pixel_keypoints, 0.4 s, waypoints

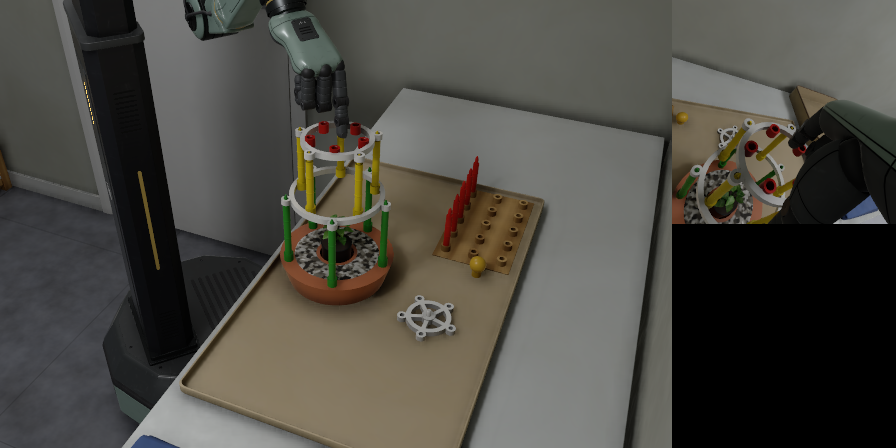R -26 -186 1204, 1 81 58, 51 50 -70, 83, tips 20 -13 147, 20 125 148, 8 52 89, -13 48 80. Base. Camera 907, 0 -80 -60

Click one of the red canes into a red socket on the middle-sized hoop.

R524189486514281484532312491t500513501i500482502m500500500r500500499 B500500500
